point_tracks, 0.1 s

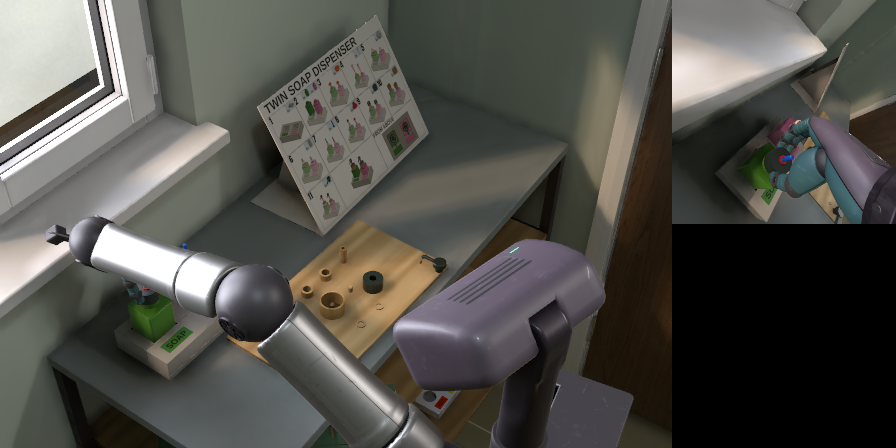R -327 110 1691, 4 76 65, 37 -62 69, 32, tips 15 21 124, 23 68 125, 7 68 125, -10 43 56, -22 42 51. Base. Camera 1354, -1 -74 -67
0: (134.3, 234.7, 1.612)
1: (138.8, 296.5, 1.673)
2: (153.9, 276.7, 1.709)
3: (0.015, 0.021, 0.124)
4: (0.023, 0.068, 0.125)
5: (0.007, 0.068, 0.125)
6: (-0.010, 0.043, 0.056)
7: (-0.022, 0.042, 0.051)
base: (0.000, 0.000, 0.000)

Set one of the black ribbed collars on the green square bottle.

0: (134.1, 234.5, 1.612)
1: (138.5, 296.5, 1.672)
2: (154.0, 276.4, 1.709)
3: (0.015, 0.019, 0.124)
4: (0.023, 0.070, 0.125)
5: (0.007, 0.070, 0.125)
6: (-0.011, 0.043, 0.056)
7: (-0.021, 0.041, 0.052)
